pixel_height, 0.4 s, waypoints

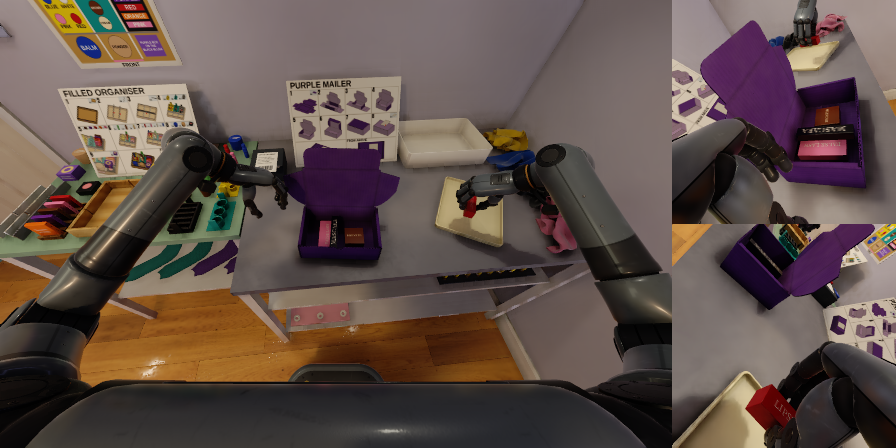R 401 496 447, 7 97 22, -95 0 32, 20, tips 17 29 124, 25 65 125, 6 65 124, -14 63 122. L -173 441 389, 9 99 -15, -84 0 -55, 47, tips 17 -15 123, 26 -78 124, 6 -79 125, -15 -79 121. Base. Head 0 53. Camera 591, 0 80 61, 100 0 0

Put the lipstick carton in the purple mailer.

R428214113500485500485t502519494i499489497m500497499r500496499 L269207149500500500500t500500500i500500500r500500500 B500500500
